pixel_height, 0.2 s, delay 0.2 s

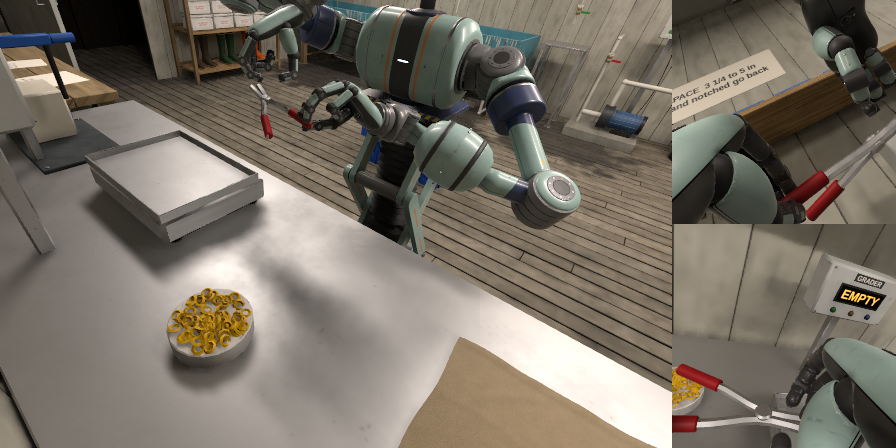R -106 190 659, 4 97 -25, -92 -6 -38, 15, tips 17 25 106, 17 68 108, 6 43 74, -10 40 66. L -30 221 575, -79 31 -53, 25 95 19, 7, tips 19 -36 124, 20 -58 126, 6 -56 124, -10 -43 56. Camera 532, 5 61 79, 100 -8 0

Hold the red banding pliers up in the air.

R260066364480476508492t501505500i501493500m500500499r500500500 L295118311499513499493t501468484i499519492m499514493r500500500
